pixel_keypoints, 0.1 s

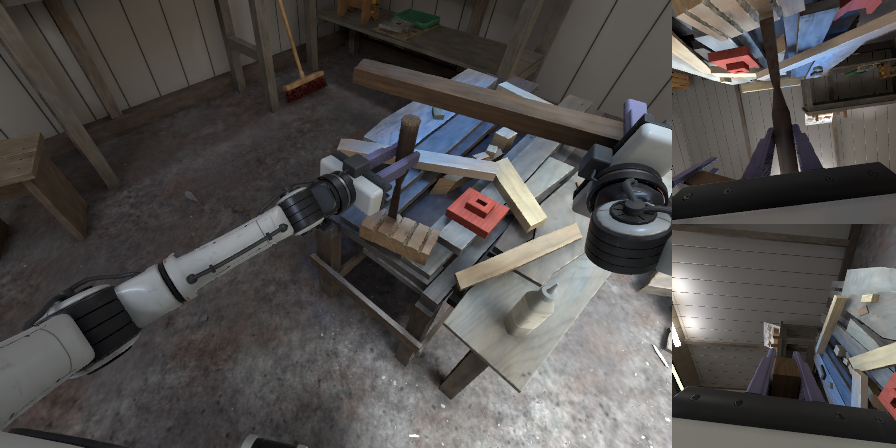R 430 -154 481, 50 -65 57, -6 63 77, 30. L 135 -137 632, 74 -45 50, -67 -56 48, 32. Base. Head 10 49. Camera 1047, 0 -66 -76

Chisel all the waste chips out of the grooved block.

R767440563773366581765382530 L525431506558391504575406511 B500500500 E500501
